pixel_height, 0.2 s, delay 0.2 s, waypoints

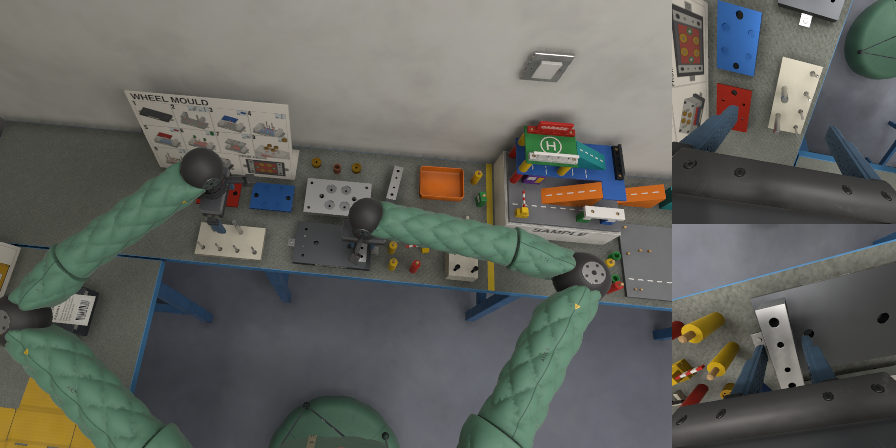R 73 1194 388, 0 100 0, -99 0 10, 44. L -279 1047 436, 0 100 0, -10 0 -99, 110. Base. Camera 1248, 0 94 35, 100 0 0

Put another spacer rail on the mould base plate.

R364234105499499500500 L224207201500500500500 B500500500
